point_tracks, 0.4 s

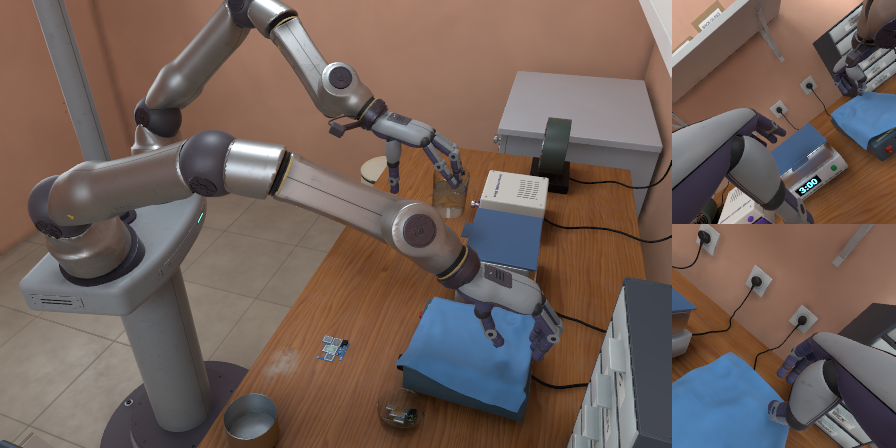R 271 172 788, 24 84 48, 94 -7 -34, 35, tips 17 26 136, 25 78 138, 6 79 137, -14 81 134. L 170 -78 1011, 35 86 38, -83 9 55, 106, tips 16 12 136, 28 -115 137, 5 -115 138, -18 -116 134. Camera 1455, -3 -84 -55
0: (508.4, 274.0, 0.730)
1: (495.8, 337.7, 0.797)
2: (534.7, 337.7, 0.778)
3: (0.017, 0.026, 0.136)
4: (0.025, 0.078, 0.138)
5: (0.006, 0.079, 0.137)
6: (-0.014, 0.081, 0.134)
10: (404.7, 124.6, 0.965)
11: (393.9, 186.5, 1.046)
12: (454.1, 178.0, 0.976)
13: (0.016, 0.012, 0.136)
14: (0.028, -0.115, 0.137)
15: (0.005, -0.115, 0.138)
16: (-0.018, -0.116, 0.134)

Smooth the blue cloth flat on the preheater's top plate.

0: (512.4, 281.5, 0.734)
1: (498.0, 344.3, 0.801)
2: (540.0, 344.5, 0.781)
3: (0.016, 0.023, 0.138)
4: (0.025, 0.080, 0.138)
5: (0.005, 0.080, 0.137)
6: (-0.015, 0.081, 0.134)
13: (0.016, 0.013, 0.136)
15: (0.005, -0.116, 0.138)
